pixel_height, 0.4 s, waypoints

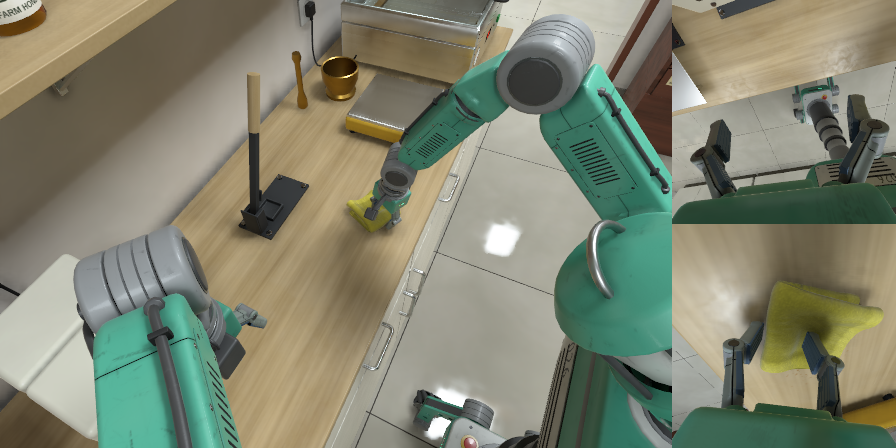R 84 811 623, -11 98 15, -60 -19 77, 47. L -154 480 143, 0 100 0, 48 0 88, 116. Base. Camera 828, -4 80 60, 100 4 0

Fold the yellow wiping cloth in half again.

R378211017500500500462 L224369348500500500500 B500500500
